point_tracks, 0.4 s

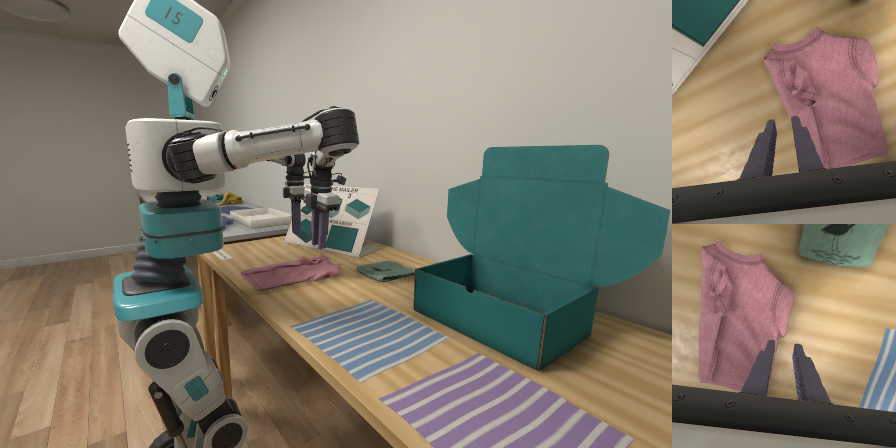R -54 59 1085, -6 96 28, 58 26 -77, 28. L -148 22 1277, 0 98 19, 29 19 -94, 24. Base. Camera 405, 0 -98 -20
0: (319.5, 204.9, 1.051)
1: (313.9, 239.5, 1.104)
2: (322.0, 244.0, 1.067)
10: (294.7, 196.8, 1.254)
11: (296.4, 230.0, 1.257)
12: (294.3, 227.6, 1.298)
base: (0.000, 0.000, 0.000)

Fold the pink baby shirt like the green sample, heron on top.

0: (326.1, 206.0, 1.047)
1: (320.3, 240.6, 1.100)
2: (328.7, 245.2, 1.063)
10: (301.2, 205.8, 1.254)
11: (301.6, 239.2, 1.254)
12: (302.0, 236.2, 1.301)
